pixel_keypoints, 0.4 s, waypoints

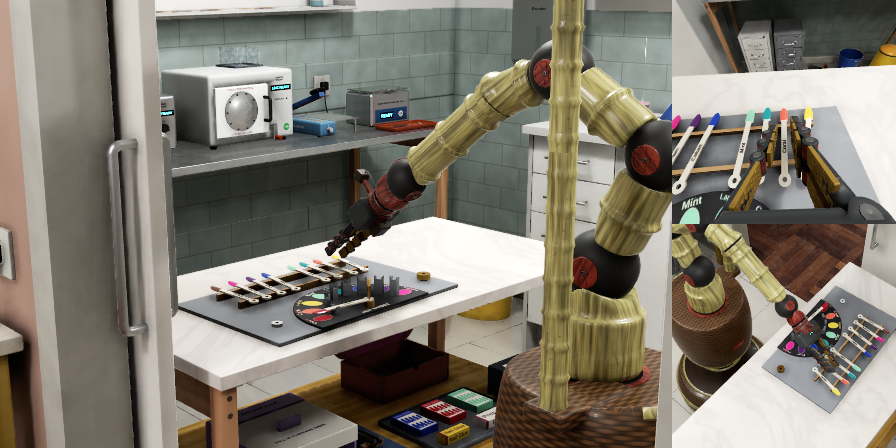R 4 50 2213, -49 50 71, 75 -16 64, 21. Camera 648, -1 -97 -24

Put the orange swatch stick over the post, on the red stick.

R528513504493555504507550504
